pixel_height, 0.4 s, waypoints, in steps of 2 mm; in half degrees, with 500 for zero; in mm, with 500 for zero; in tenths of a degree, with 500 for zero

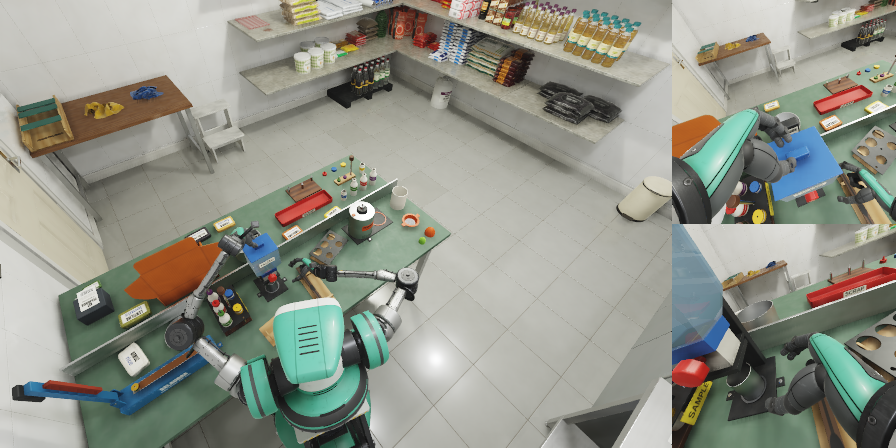R -201 1296 771, -80 57 -19, -23 0 97, 72, tips 15 3 125, 23 90 126, 7 90 125, -10 40 66, -21 39 59. L -328 996 732, 34 91 25, 59 0 -80, 23, tips 15 -28 124, 24 -66 125, 6 -66 125, -10 -40 66, -22 -39 60. Base. Camera 2216, 0 77 64, 100 -1 0

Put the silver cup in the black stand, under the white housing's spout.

R293271461500500500499t500500500i500500500m500501500r500500499l500500500 L252241612500500500501t500500500i500500500m500500500r500500500l500500500 B500500500
